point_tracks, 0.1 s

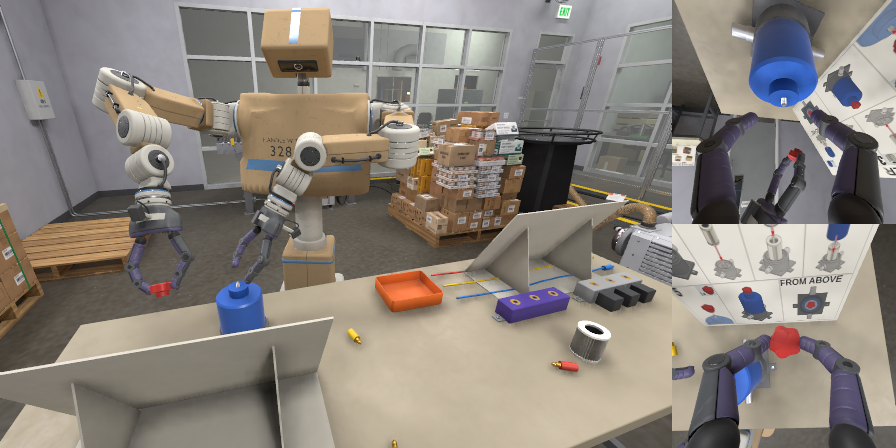R -325 113 567, 18 97 -13, -98 16 -13, 29, tips 0 -22 145, 0 24 145. L -208 100 679, -48 88 -2, 59 30 -75, 62, tips 0 40 146, 0 -39 147. Base. Camera 540, 0 -93 -37
0: (154.9, 221.2, 0.583)
1: (175.0, 281.2, 0.571)
2: (147.4, 286.1, 0.564)
3: (0.000, -0.022, 0.145)
4: (0.000, 0.024, 0.145)
10: (268.1, 221.0, 0.682)
11: (248.9, 275.9, 0.648)
12: (235.7, 260.6, 0.710)
13: (0.000, 0.040, 0.146)
14: (0.000, -0.039, 0.147)
base: (0.000, 0.000, 0.000)

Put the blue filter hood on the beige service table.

0: (154.8, 221.2, 0.583)
1: (170.8, 282.0, 0.570)
2: (151.5, 285.4, 0.565)
3: (0.000, 0.014, 0.124)
4: (0.000, -0.027, 0.111)
10: (265.9, 231.3, 0.687)
11: (246.6, 286.4, 0.653)
12: (233.7, 270.2, 0.715)
